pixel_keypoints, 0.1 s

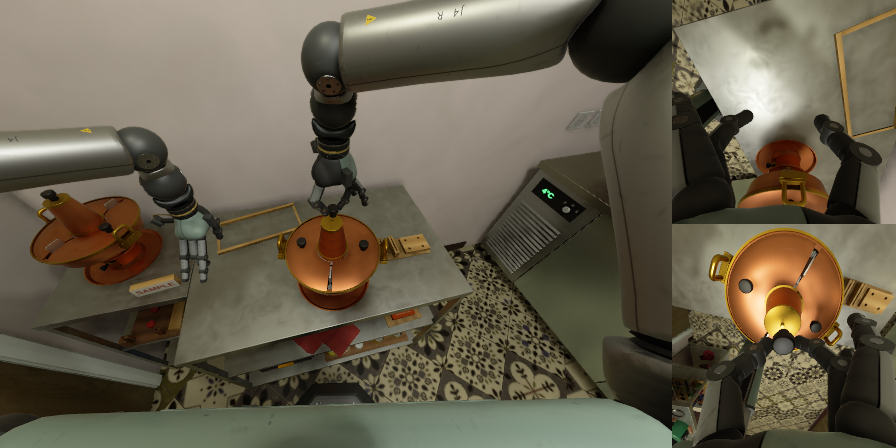R -7 -40 534, -1 66 75, 85 -39 36, 21, tips 0 -21 144, 23 77 145, 0 18 146, -23 78 145. L -348 67 631, 1 66 75, 5 -75 66, 71, tips 0 45 145, 23 -101 131, 0 -44 147, -23 -101 131. Base. Head -1 49. Camera 726, 0 -66 -75

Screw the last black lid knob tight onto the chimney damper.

R496410503492477508500471498t500514495i500500500m500479491r500500500 L356491500384513504369557495t500501500i500498498m500499500r500498498 B500500500 E501500
